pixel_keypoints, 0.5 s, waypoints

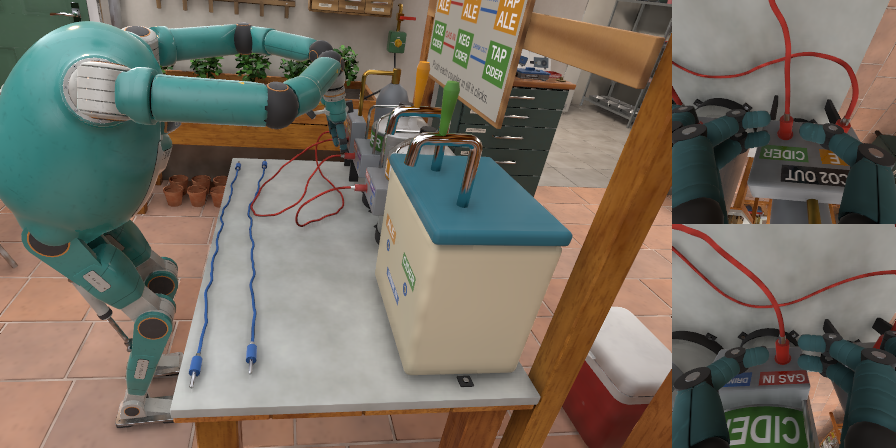R 17 -218 1289, 14 83 54, -14 -53 84, 28, tips 0 -24 129, 12 22 131, -12 21 131. L -3 -289 1401, 17 86 48, -11 -46 88, 28, tips 0 24 129, 12 -21 130, -12 -22 130. Base. Camera 1359, 8 -87 -49

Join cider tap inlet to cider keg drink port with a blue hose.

R474314467480384459484373467t500500500i500501500m500501500 L466286519471340520476345529t500499500i500499500m500499500 B500500500
